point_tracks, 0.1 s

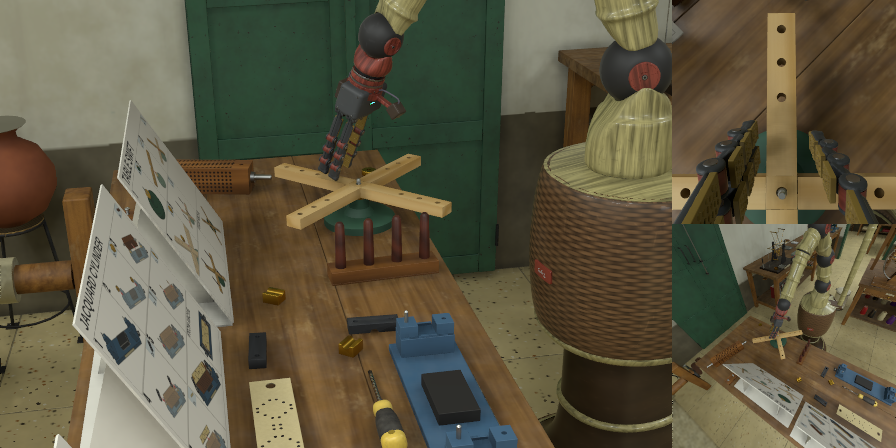R 7 -122 1909, -27 78 57, 57 -34 74, 48. Base. Camera 1536, -3 -92 -39
0: (355.8, 108.8, 1.842)
1: (328.6, 166.1, 1.884)
2: (348.5, 155.7, 1.935)
base: (0.000, 0.000, 0.000)

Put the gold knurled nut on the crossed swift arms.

0: (356.4, 90.3, 1.848)
1: (333.1, 149.6, 1.888)
2: (348.9, 138.4, 1.940)
